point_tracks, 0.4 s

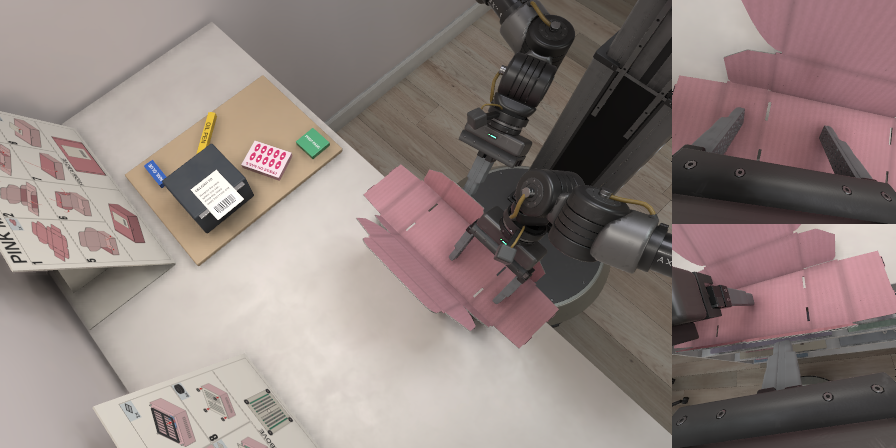R 251 -67 908, -32 83 46, -71 -53 46, 0. L 252 90 867, -31 65 69, -64 -68 35, 96. Base. Camera 864, -7 -40 -91
0: (500.5, 127.6, 0.853)
1: (474.4, 189.5, 0.903)
2: (465.4, 184.2, 0.912)
10: (515.3, 230.8, 0.784)
11: (453.2, 250.8, 0.887)
12: (501.4, 297.6, 0.847)
base: (0.000, 0.000, 0.000)

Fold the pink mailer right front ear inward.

0: (490.2, 119.7, 0.862)
1: (469.7, 182.7, 0.912)
2: (460.6, 178.1, 0.922)
10: (514.0, 232.8, 0.790)
11: (452.9, 251.7, 0.895)
12: (500.3, 298.6, 0.855)
